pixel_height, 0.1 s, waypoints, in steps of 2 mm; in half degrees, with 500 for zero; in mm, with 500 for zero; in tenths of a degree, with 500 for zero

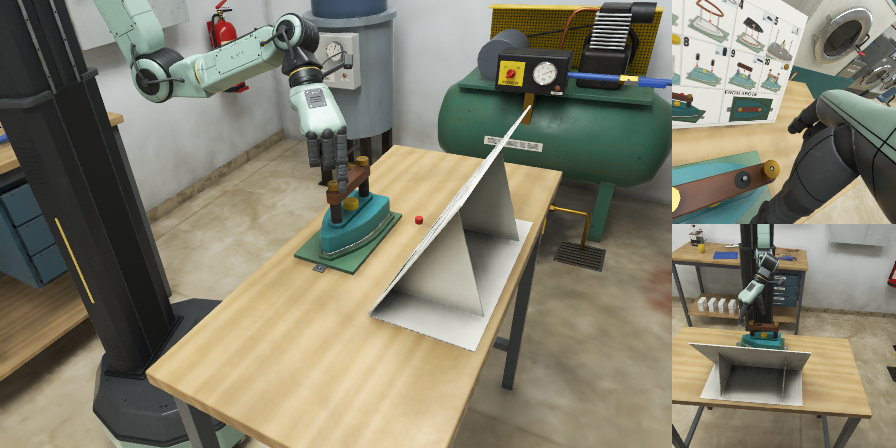R -36 426 866, 1 100 0, 27 0 -96, 82, tips 20 -13 147, 20 125 148, 8 52 90, -13 48 80. Base. Camera 1433, -4 54 84, 100 7 0

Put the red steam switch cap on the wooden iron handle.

R346163505500500500485t500513501i500492501m500500500r500500500 B500500500
